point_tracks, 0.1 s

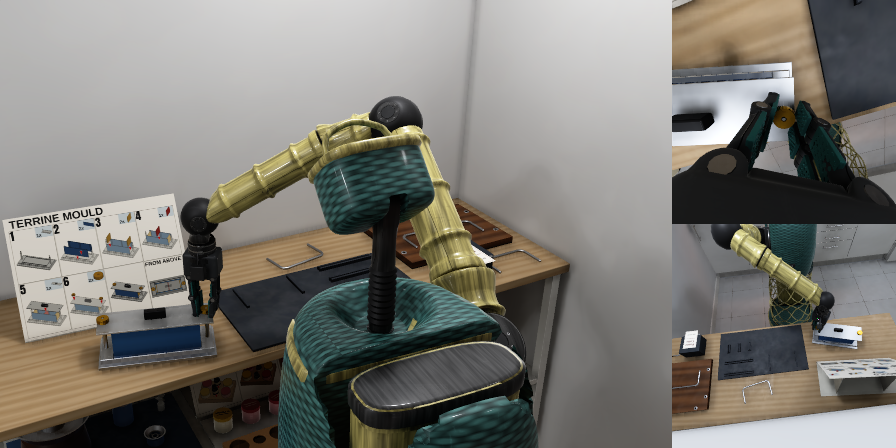R -308 193 1832, -2 90 43, 99 7 -11, 25. Base. Camera 1073, 1 -90 -43
0: (201.9, 259.6, 1.781)
1: (195.5, 303.6, 1.834)
2: (213.9, 305.2, 1.829)
base: (0.000, 0.000, 0.000)

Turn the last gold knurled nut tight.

0: (202.0, 259.6, 1.781)
1: (200.7, 304.0, 1.833)
2: (208.8, 304.9, 1.830)
